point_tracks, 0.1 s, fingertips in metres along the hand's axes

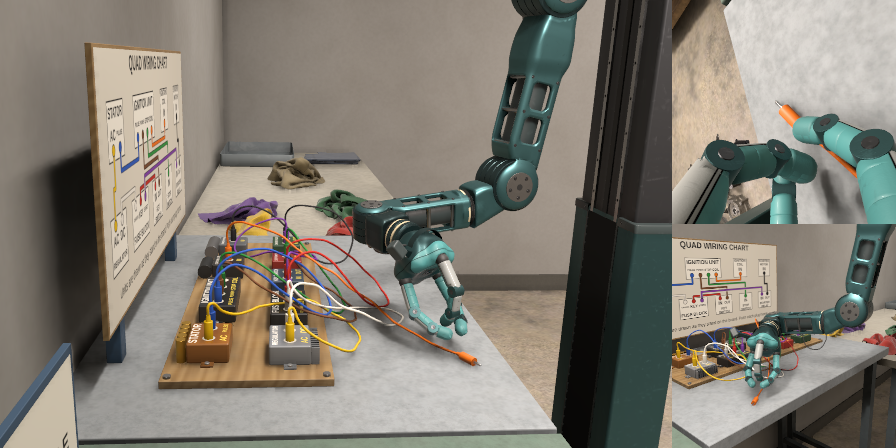R 180 153 990, 38 84 -39, -42 53 74, 15, tips 0 15 131, 14 8 153, -14 8 153. Base. Camera 1310, 3 -97 -24
0: (419.8, 256.4, 1.037)
1: (460.9, 319.5, 0.977)
2: (448.0, 329.3, 1.003)
3 thumb: (0.000, 0.015, 0.131)
4 index: (0.014, 0.008, 0.153)
5 middle: (-0.014, 0.008, 0.153)
base: (0.000, 0.000, 0.000)

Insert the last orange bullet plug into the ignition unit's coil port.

0: (427.4, 270.4, 1.027)
1: (469.1, 335.1, 0.967)
2: (456.0, 344.5, 0.993)
3 thumb: (0.000, 0.015, 0.132)
